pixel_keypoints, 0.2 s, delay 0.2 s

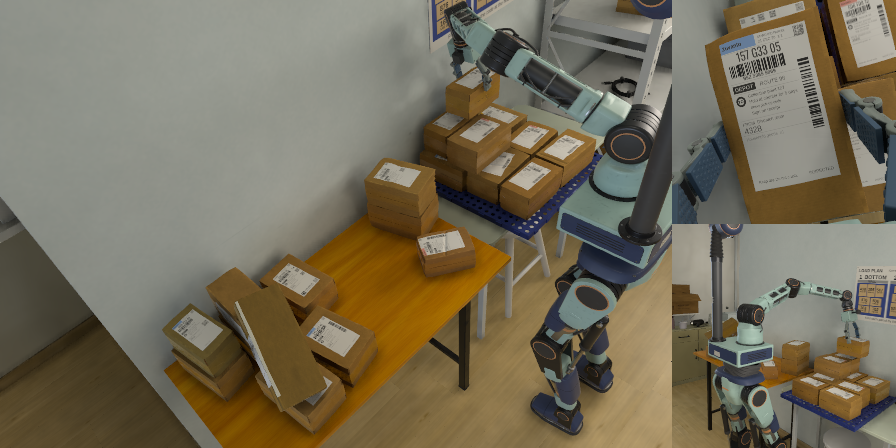R 473 -492 1819, 37 50 78, 67 43 -60, 102. Base. Camera 2027, -16 -71 -68

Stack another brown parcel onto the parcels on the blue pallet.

R629247500622279498649293501 B501438501
